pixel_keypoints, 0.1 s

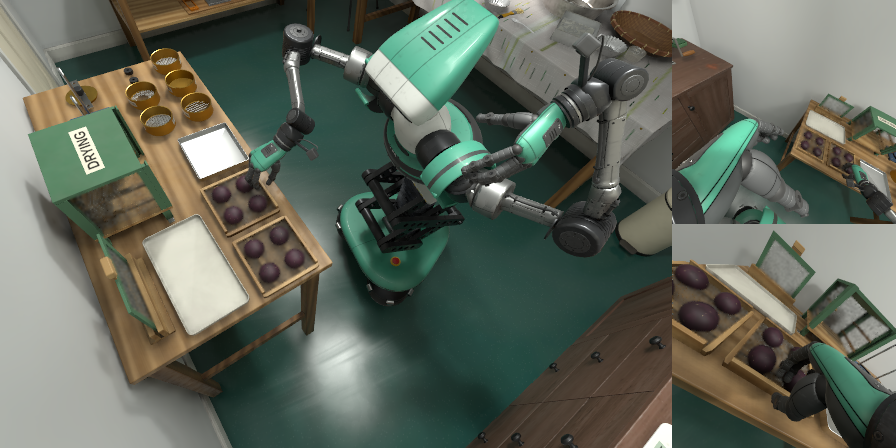R -219 -121 1046, -25 59 77, -79 34 -51, 22, tips 15 28 124, 23 65 125, 6 66 125, -10 40 66, -22 39 60. L 259 -147 642, -72 -4 69, 32 -90 28, 96, tips 15 12 123, 21 -106 124, 4 -106 125, -13 -107 122, -28 -104 102. Base. Camera 891, 8 -50 -86

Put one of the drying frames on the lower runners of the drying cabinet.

R431400512435439513419446509t500500501i500500500m501500500r500501500l501500500 L712367500 B500500500
